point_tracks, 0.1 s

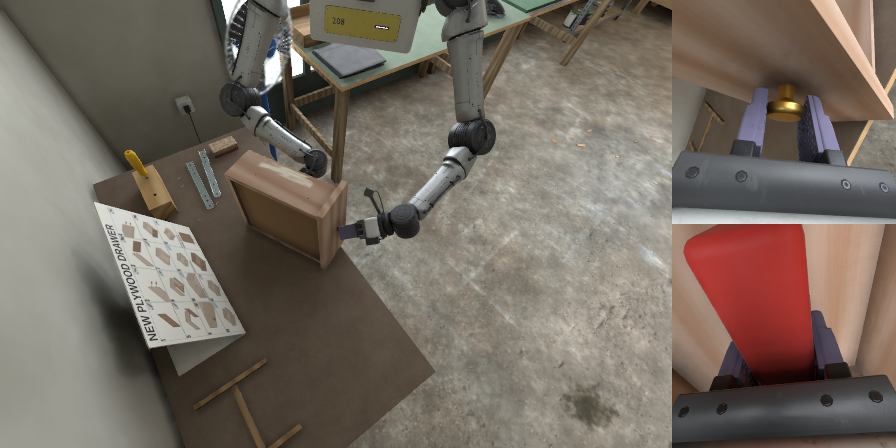R -144 -45 948, -47 85 -25, 12 34 93, 42. L 27 24 899, -93 18 31, 31 -4 95, 29. Base. Camera 1700, 5 -53 -85
0: (307.2, 176.5, 0.978)
1: (285.2, 204.2, 0.920)
2: (290.6, 211.9, 0.977)
10: (385.0, 223.8, 0.862)
11: (346.7, 230.6, 0.923)
12: (342.0, 231.8, 0.876)
base: (0.000, 0.000, 0.000)

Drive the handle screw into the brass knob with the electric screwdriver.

0: (307.3, 176.4, 0.977)
1: (285.8, 204.9, 0.923)
2: (290.2, 211.4, 0.972)
10: (384.7, 223.6, 0.862)
11: (345.1, 230.8, 0.909)
12: (343.2, 231.2, 0.890)
